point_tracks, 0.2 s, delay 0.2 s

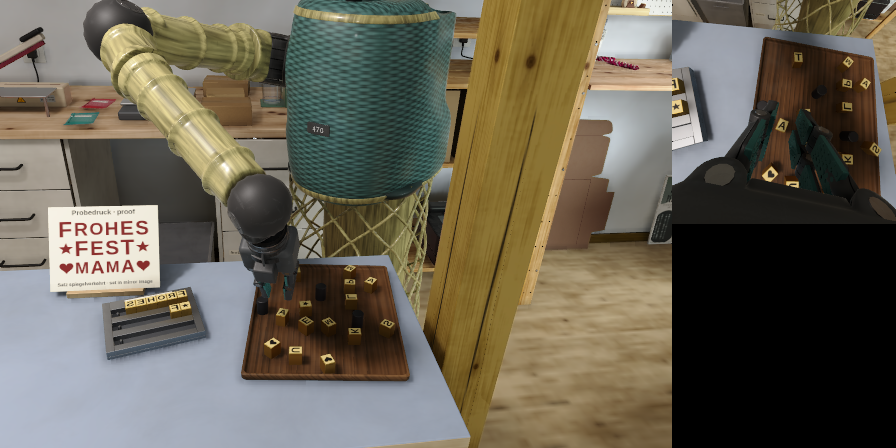R -98 98 911, 2 53 85, 99 11 -9, 26. Base. Camera 1460, 4 -88 -47
0: (269.1, 245.8, 0.809)
1: (264.4, 278.9, 0.913)
2: (290.8, 282.0, 0.909)
base: (0.000, 0.000, 0.000)

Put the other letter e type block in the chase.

0: (283.5, 249.3, 0.823)
1: (298.2, 283.0, 0.926)
2: (318.2, 293.6, 0.901)
